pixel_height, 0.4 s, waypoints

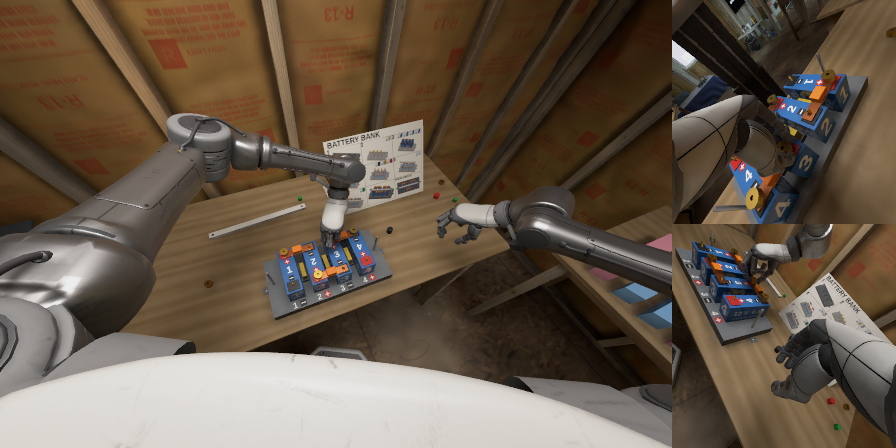R 340 567 347, 0 100 1, -78 -1 63, 29, tips 15 28 134, 26 73 135, 7 73 135, -11 44 71. L -21 637 390, 0 100 -1, 19 0 98, 13, tips 16 -36 133, 26 -62 134, 6 -69 134, -12 -47 60. Base. Head 5 55. Camera 760, 0 82 57, 100 0 0

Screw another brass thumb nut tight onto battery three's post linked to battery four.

R450236193500500500499t500500500i500500501m500501500r500500499 L330236124500529500487t501469487i498511496m500517493r500500500 B500500500 E501500
